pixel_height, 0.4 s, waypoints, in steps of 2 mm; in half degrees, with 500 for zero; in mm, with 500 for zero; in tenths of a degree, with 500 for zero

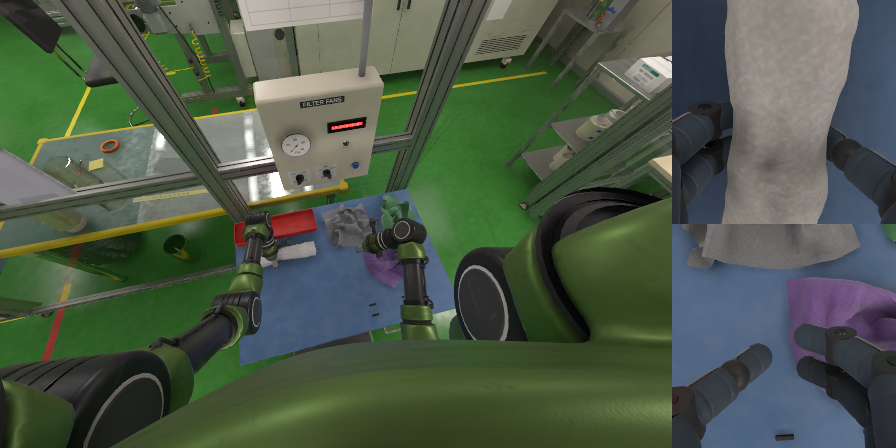R 124 803 322, -6 97 25, 97 0 23, 14, tips 0 -16 145, 12 15 146, -12 15 146. L -254 946 341, 1 100 10, 23 9 -97, 34, tips 0 24 143, 12 -27 146, -12 -27 146. Base. Camera 1773, 0 88 47, 100 0 0

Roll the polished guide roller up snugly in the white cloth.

R368247485500500500501t500500500i500500500m500501501 L276256412500500500485t500469486i500528490m500527491 B499500500
